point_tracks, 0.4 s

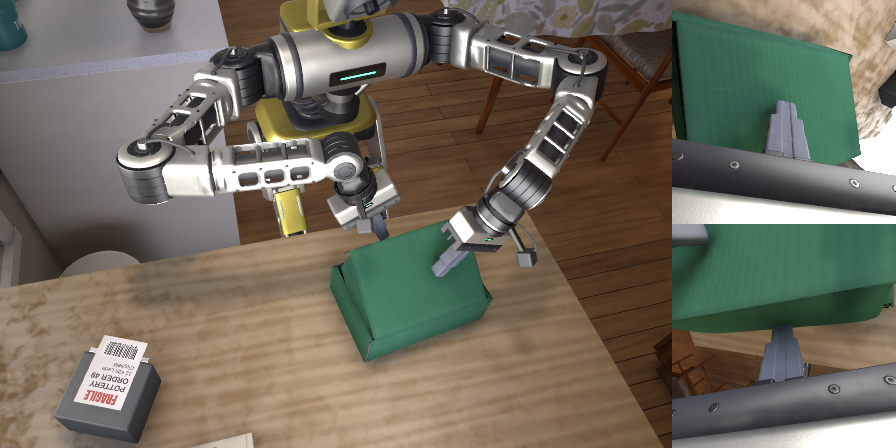R 82 14 1003, 36 57 74, -87 48 5, 0. L 182 77 955, -51 66 55, -77 -6 -64, 0. Base. Camera 952, 6 -59 -81
0: (358.7, 190.7, 0.914)
1: (385.0, 228.1, 1.003)
2: (375.3, 233.4, 1.004)
10: (485.9, 221.8, 0.889)
11: (436.2, 267.1, 0.949)
12: (443.6, 267.2, 0.961)
base: (0.000, 0.000, 0.000)

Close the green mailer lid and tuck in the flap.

0: (360.5, 200.2, 0.919)
1: (386.5, 236.9, 1.007)
2: (376.9, 242.1, 1.008)
10: (482.2, 223.5, 0.900)
11: (433.3, 268.0, 0.960)
12: (440.7, 268.0, 0.973)
